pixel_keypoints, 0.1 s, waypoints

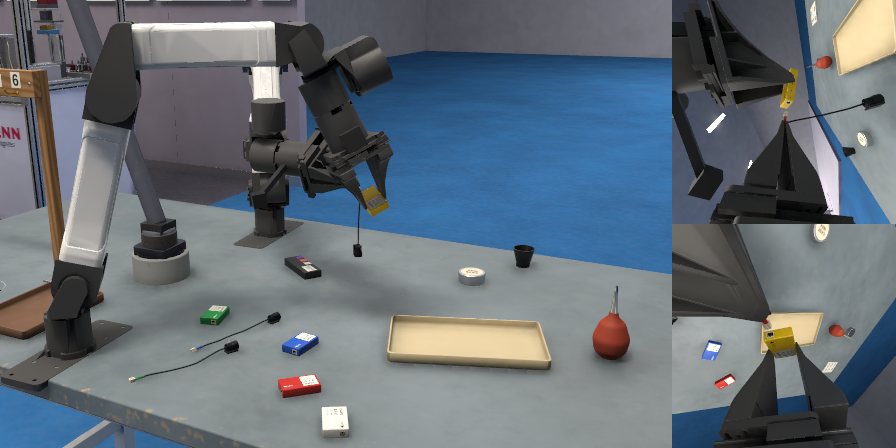R 53 -39 1111, 46 86 21, 87 -48 9, 29. L 22 -63 1165, 89 14 -43, 19 75 63, 1. Camera 479, 0 -96 -29

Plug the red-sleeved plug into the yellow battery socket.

R497350505522467506545448505 L447426501514446499513433502
